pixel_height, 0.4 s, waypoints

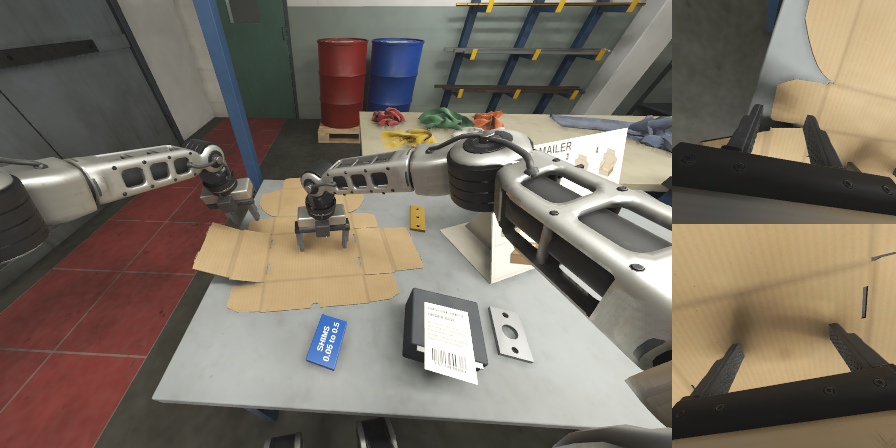R -35 462 400, 0 100 0, 99 0 10, 104. L -253 421 466, 9 98 19, 99 -10 9, 50. Base. Head -8 44. Camera 477, 0 69 72, 100 0 0

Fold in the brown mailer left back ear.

R323246005500500500501 L247218045502500502500 B500500500 E500499
